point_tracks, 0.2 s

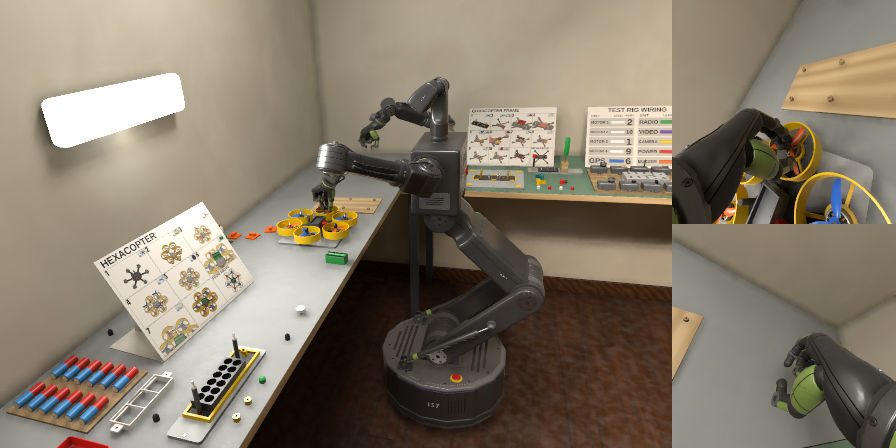R 155 -350 2257, 7 92 39, -77 -20 60, 11, tips 17 29 106, 18 65 108, 6 44 74, -10 40 66, -21 39 59. L -34 -66 1951, 4 90 44, 49 36 -79, 18, tips 15 -31 124, 24 -66 126, 6 -63 125, -10 -40 65, -21 -39 59. Base. Camera 1590, -8 -92 -39
0: (367.3, 122.1, 2.210)
1: (371.0, 148.2, 2.248)
2: (365.7, 147.5, 2.266)
3: (0.017, 0.029, 0.106)
4: (0.018, 0.065, 0.108)
5: (0.006, 0.044, 0.074)
6: (-0.010, 0.040, 0.066)
7: (-0.021, 0.039, 0.059)
10: (324.9, 178.7, 1.899)
11: (328.8, 208.3, 1.936)
12: (324.3, 205.1, 1.966)
13: (0.015, -0.031, 0.124)
14: (0.024, -0.066, 0.126)
15: (0.006, -0.063, 0.125)
16: (-0.010, -0.040, 0.065)
17: (-0.021, -0.039, 0.059)
base: (0.000, 0.000, 0.000)

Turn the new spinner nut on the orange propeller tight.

0: (367.3, 122.1, 2.209)
1: (371.0, 148.2, 2.247)
2: (365.7, 147.5, 2.265)
4: (0.017, 0.065, 0.108)
5: (0.006, 0.044, 0.073)
10: (327.9, 178.4, 1.903)
11: (331.6, 207.8, 1.941)
12: (327.5, 204.9, 1.969)
13: (0.015, -0.032, 0.124)
14: (0.024, -0.060, 0.125)
15: (0.006, -0.062, 0.125)
16: (-0.010, -0.041, 0.066)
